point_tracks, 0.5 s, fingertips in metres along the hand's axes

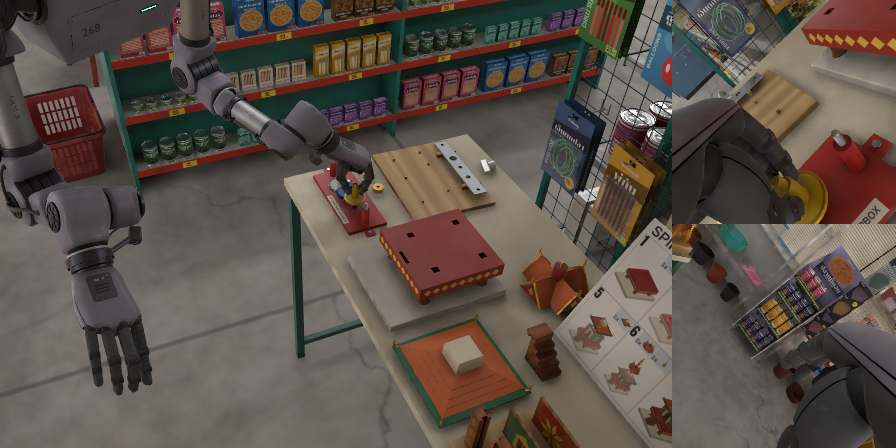R -310 197 965, -6 92 39, 62 34 -71, 96, tips 15 -12 123, 26 105 124, 5 106 125, -16 106 122, -40 102 103. L 45 -83 1581, 3 74 67, -99 11 -8, 11, tips 15 -34 124, 22 -61 125, 5 -59 125, -12 -43 56, -28 -40 51. Base. Camera 1065, 1 -74 -67
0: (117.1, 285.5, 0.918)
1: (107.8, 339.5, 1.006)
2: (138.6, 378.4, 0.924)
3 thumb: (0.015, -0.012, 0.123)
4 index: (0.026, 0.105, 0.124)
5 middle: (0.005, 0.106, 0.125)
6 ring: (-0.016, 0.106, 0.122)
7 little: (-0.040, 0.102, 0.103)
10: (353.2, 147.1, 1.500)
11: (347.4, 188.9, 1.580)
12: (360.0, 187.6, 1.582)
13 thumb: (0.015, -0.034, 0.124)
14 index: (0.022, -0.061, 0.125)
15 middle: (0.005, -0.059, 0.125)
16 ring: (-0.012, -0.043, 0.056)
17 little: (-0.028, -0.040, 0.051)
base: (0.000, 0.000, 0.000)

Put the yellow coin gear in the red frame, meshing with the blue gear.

0: (117.1, 285.7, 0.918)
1: (107.7, 339.7, 1.006)
2: (138.6, 378.6, 0.924)
10: (353.2, 145.8, 1.505)
11: (349.3, 187.6, 1.583)
12: (357.6, 188.0, 1.582)
13 thumb: (0.018, -0.054, 0.117)
14 index: (0.021, -0.050, 0.121)
15 middle: (0.005, -0.049, 0.121)
